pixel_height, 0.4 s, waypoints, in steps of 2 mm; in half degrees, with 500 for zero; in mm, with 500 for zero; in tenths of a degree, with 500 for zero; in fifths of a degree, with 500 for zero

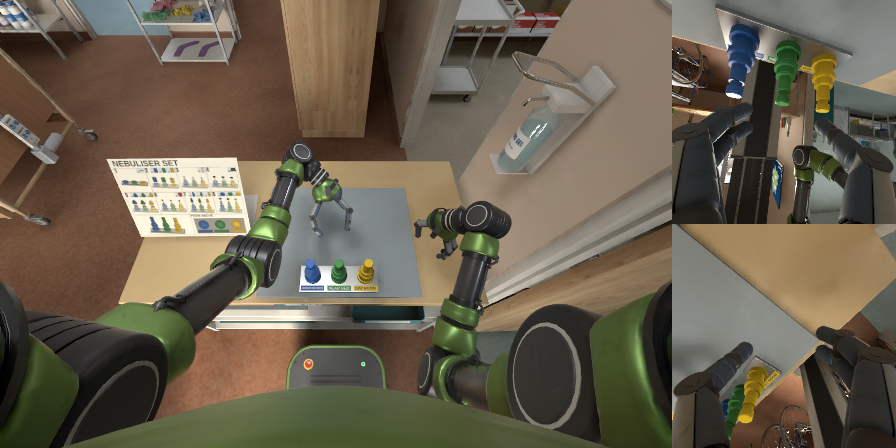R 288 738 353, 0 100 0, 70 0 -72, 70, tips 0 -44 145, 12 43 147, -12 43 147. L -9 718 393, 16 60 -78, 97 3 22, 69, tips 0 44 146, 12 -42 146, -12 -42 146. Base. Head 0 60. Camera 1731, 0 87 50, 100 0 0

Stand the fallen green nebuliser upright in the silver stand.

done
